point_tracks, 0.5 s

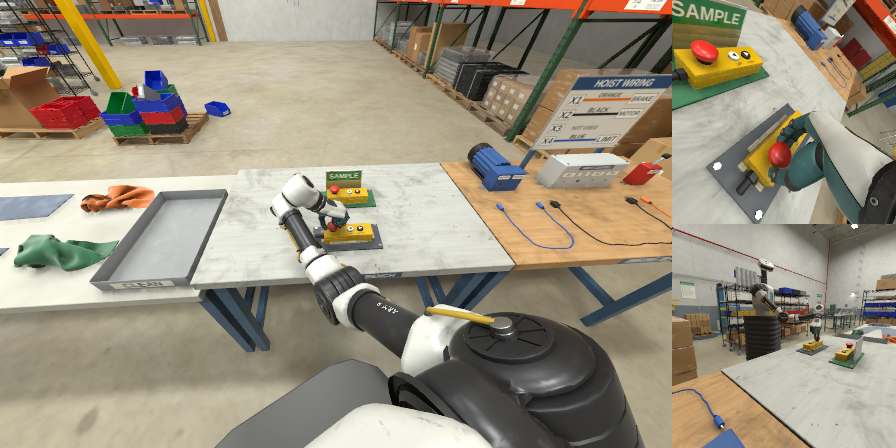R -10 4 799, 0 70 71, 93 -27 27, 37, tips 16 19 125, 24 71 126, 6 71 126, -10 42 56, -22 41 51. Base. Head -30 45. Camera 648, 0 -70 -71
0: (331.8, 197.8, 0.713)
1: (324.6, 226.3, 0.791)
2: (339.5, 222.0, 0.806)
3: (0.016, 0.019, 0.125)
4: (0.024, 0.071, 0.126)
5: (0.006, 0.071, 0.126)
6: (-0.010, 0.042, 0.056)
7: (-0.022, 0.041, 0.051)
base: (0.000, 0.000, 0.000)
head: (-0.524, 0.786)

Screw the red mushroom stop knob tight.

0: (331.7, 197.7, 0.713)
1: (330.4, 230.9, 0.776)
2: (333.5, 217.6, 0.822)
3: (0.015, 0.015, 0.125)
4: (0.024, 0.078, 0.126)
5: (0.006, 0.078, 0.126)
6: (-0.010, 0.040, 0.064)
7: (-0.021, 0.041, 0.057)
head: (-0.521, 0.786)
